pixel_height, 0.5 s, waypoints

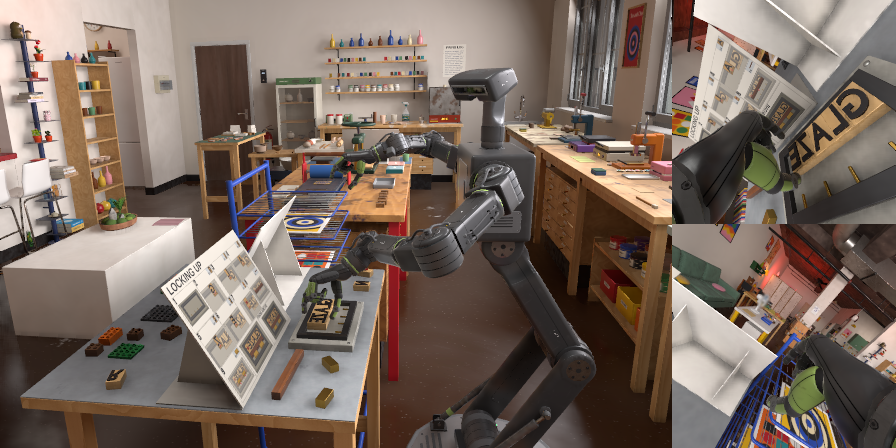R 11 338 1793, -51 86 -3, -86 -51 2, 37, tips 15 11 124, 15 82 126, 6 44 74, -10 40 66, -22 40 59. L -60 593 1299, -22 92 -34, 97 18 -15, 40, tips 15 -10 124, 15 -85 126, 7 -44 74, -10 -40 66, -21 -39 59. Base. Camera 657, -1 26 96, 100 2 0

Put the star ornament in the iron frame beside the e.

R341180318500500500501t500500500i500501500m500500500r500500500l501500499 L333286090520513491503t500502500i500498500m500500500r500500500l500500500 B500500500
